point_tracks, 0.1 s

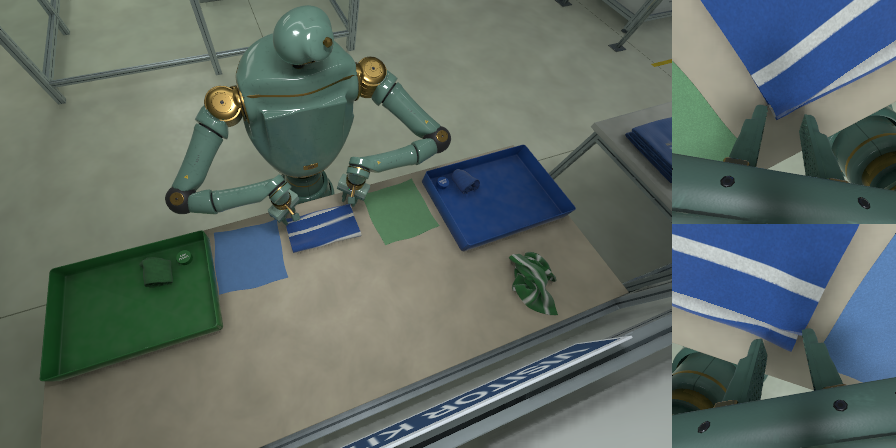R -179 -23 1160, 5 43 90, -62 72 -31, 36. L 52 -91 1205, -13 46 88, -90 -42 9, 33. Base. Camera 1094, 4 -46 -89
0: (281.6, 201.3, 1.052)
1: (292.9, 211.7, 1.168)
2: (283.2, 222.1, 1.151)
10: (353.7, 182.4, 1.100)
11: (342.2, 197.2, 1.207)
12: (354.3, 202.7, 1.202)
base: (0.000, 0.000, 0.000)

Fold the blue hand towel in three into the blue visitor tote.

0: (280.9, 202.5, 1.050)
1: (294.0, 213.0, 1.165)
2: (282.4, 222.5, 1.151)
10: (355.4, 183.9, 1.097)
11: (342.4, 199.2, 1.202)
12: (355.1, 203.3, 1.202)
